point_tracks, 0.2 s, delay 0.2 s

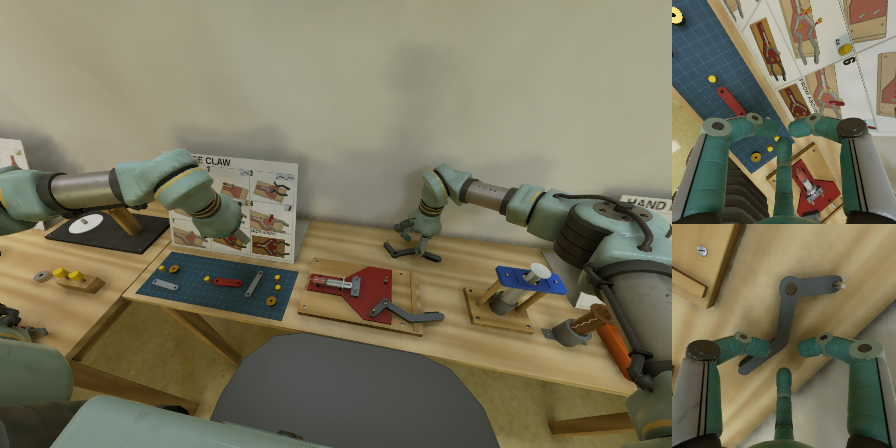R 252 64 714, 1 68 73, 12 -73 67, 34, tips 0 -25 133, 22 12 132, -21 12 132. L -251 20 565, -4 37 93, 15 -92 37, 12, tips 0 14 132, 12 -7 133, -12 -7 133. Base. Camera 583, 0 -71 -71
0: (425.5, 216.5, 0.626)
1: (415.6, 250.0, 0.696)
2: (413.6, 236.6, 0.732)
3: (0.000, -0.025, 0.133)
4: (0.022, 0.012, 0.132)
5: (-0.021, 0.012, 0.132)
10: (212.4, 210.9, 0.453)
11: (236.8, 224.9, 0.571)
12: (232.8, 236.9, 0.559)
13: (0.000, 0.014, 0.132)
14: (0.012, -0.007, 0.133)
15: (-0.012, -0.007, 0.133)
base: (0.000, 0.000, 0.000)

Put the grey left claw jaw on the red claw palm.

0: (423.2, 224.8, 0.650)
1: (413.8, 256.5, 0.719)
2: (411.8, 243.1, 0.756)
3: (0.000, -0.025, 0.132)
5: (-0.022, 0.012, 0.133)
10: (212.5, 210.9, 0.454)
11: (236.8, 225.0, 0.571)
12: (232.8, 236.9, 0.559)
